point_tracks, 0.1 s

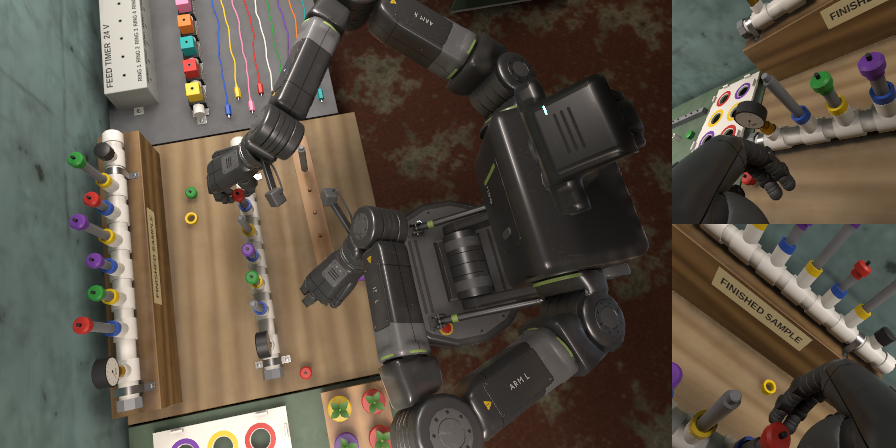R -197 -61 896, 0 28 96, -98 17 -5, 18, tips 15 30 124, 24 63 125, 7 63 125, -10 42 56, -22 41 51. L -21 116 881, 0 27 96, 75 -63 18, 40, tips 15 -19 124, 24 -74 125, 6 -75 126, -10 -40 66, -21 -39 59. Base. Camera 991, 0 -28 -96
0: (222.8, 169.1, 0.781)
1: (246.5, 191.2, 0.897)
2: (227.6, 194.4, 0.895)
3: (0.015, 0.030, 0.124)
4: (0.024, 0.063, 0.125)
5: (0.007, 0.063, 0.125)
6: (-0.010, 0.042, 0.056)
7: (-0.022, 0.041, 0.051)
10: (322.9, 271.6, 0.765)
11: (335.8, 271.9, 0.886)
12: (312.7, 291.9, 0.875)
13: (0.015, -0.019, 0.124)
14: (0.024, -0.074, 0.125)
15: (0.006, -0.075, 0.126)
16: (-0.010, -0.040, 0.066)
17: (-0.021, -0.039, 0.059)
base: (0.000, 0.000, 0.000)

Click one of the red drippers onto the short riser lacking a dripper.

0: (223.7, 170.5, 0.787)
1: (243.6, 192.9, 0.902)
2: (232.0, 194.8, 0.901)
3: (0.017, 0.049, 0.118)
4: (0.022, 0.053, 0.121)
5: (0.006, 0.055, 0.122)
6: (-0.011, 0.042, 0.056)
7: (-0.021, 0.041, 0.051)
10: (323.0, 271.6, 0.765)
11: (335.9, 271.9, 0.886)
12: (312.7, 291.9, 0.875)
13: (0.015, -0.019, 0.125)
14: (0.024, -0.075, 0.125)
16: (-0.010, -0.040, 0.067)
